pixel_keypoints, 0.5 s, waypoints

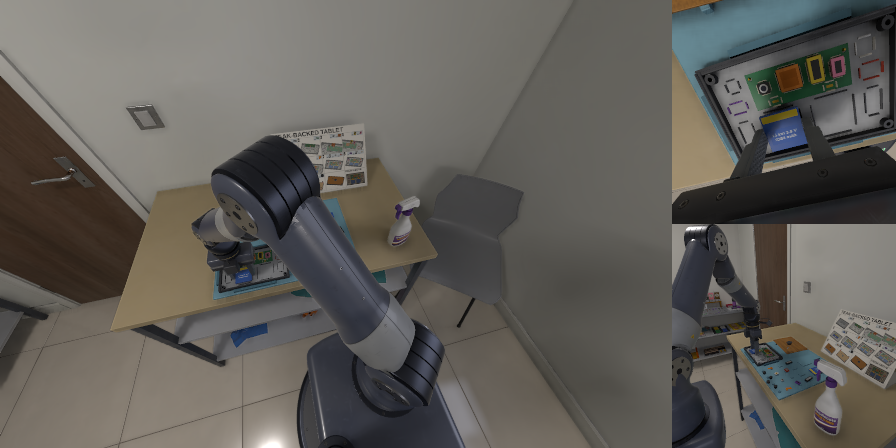R -284 148 710, -1 63 78, 97 -19 17, 47. Base. Camera 675, 0 -63 -77

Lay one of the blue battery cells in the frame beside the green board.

R393540507397575507416568504 B500500500
